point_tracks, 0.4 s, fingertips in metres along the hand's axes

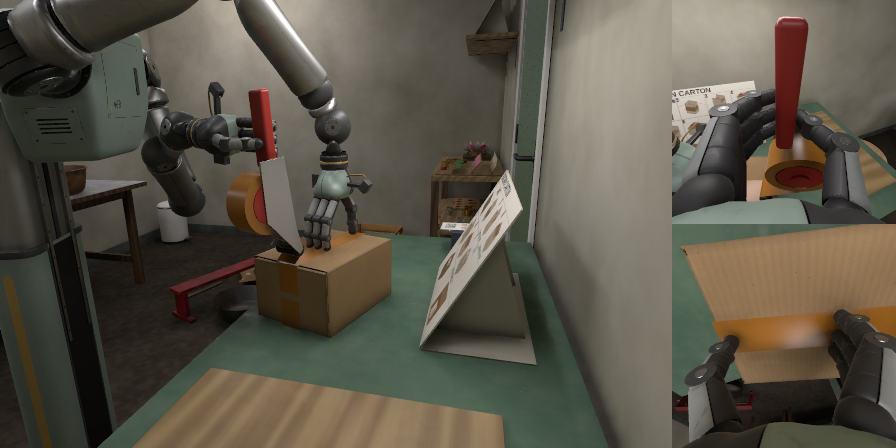R 0 23 974, 3 97 26, -59 22 -77, 109, tips 0 -64 145, 23 63 146, 0 63 146, -23 63 147. L -127 -143 768, 81 20 -55, -59 31 -75, 16, tips 0 20 145, 23 -15 147, 0 -14 146, -23 -14 146. Base. Camera 427, -3 -96 -26
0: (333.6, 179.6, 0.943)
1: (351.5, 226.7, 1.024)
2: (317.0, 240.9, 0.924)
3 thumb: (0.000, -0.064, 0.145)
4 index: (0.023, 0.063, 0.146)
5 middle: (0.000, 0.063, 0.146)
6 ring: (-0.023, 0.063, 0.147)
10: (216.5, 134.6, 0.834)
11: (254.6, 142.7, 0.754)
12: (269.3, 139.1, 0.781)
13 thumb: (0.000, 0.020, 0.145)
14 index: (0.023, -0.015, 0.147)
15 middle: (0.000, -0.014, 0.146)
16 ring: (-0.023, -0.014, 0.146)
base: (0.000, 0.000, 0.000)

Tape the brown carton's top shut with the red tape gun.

0: (332.9, 182.2, 0.944)
1: (351.3, 228.8, 1.025)
2: (316.8, 243.6, 0.926)
4 index: (0.023, 0.062, 0.147)
5 middle: (0.000, 0.062, 0.146)
6 ring: (-0.023, 0.059, 0.148)
10: (224.2, 136.9, 0.848)
11: (265.0, 144.3, 0.773)
12: (273.4, 143.5, 0.790)
13 thumb: (0.000, -0.005, 0.133)
14 index: (0.023, 0.002, 0.139)
15 middle: (0.000, 0.001, 0.140)
16 ring: (-0.023, -0.006, 0.143)
